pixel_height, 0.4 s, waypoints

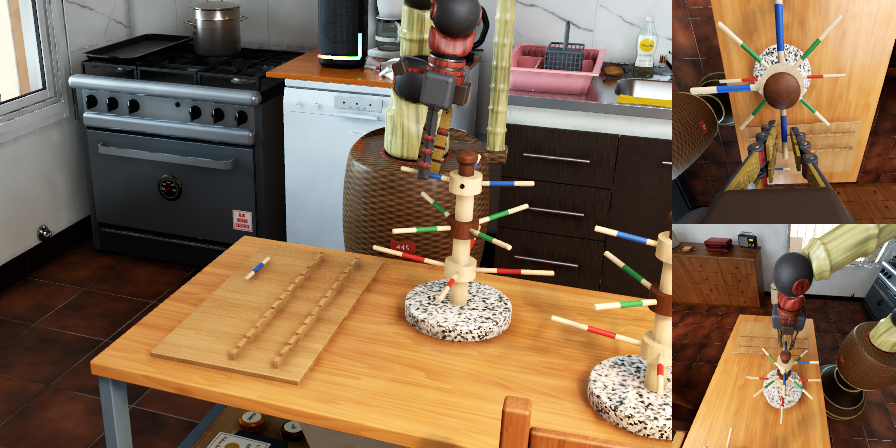R 165 500 1492, -13 99 4, -34 -1 -94, 20. Base. Camera 795, 0 38 92, 100 0 0

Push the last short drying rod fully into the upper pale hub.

R418146328500506499500
